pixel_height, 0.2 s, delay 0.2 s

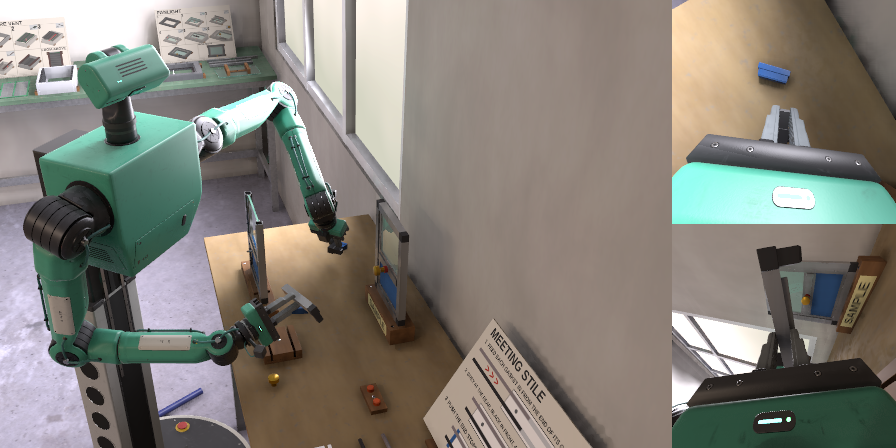R -121 1091 1506, 81 -31 49, 38 93 -4, 19. L -12 1192 1949, 21 88 42, 89 0 -46, 14. Base. Camera 1253, 0 50 87, 100 1 0

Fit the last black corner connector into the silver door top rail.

R291301162500500500481 L331245065492506510486 B500500500
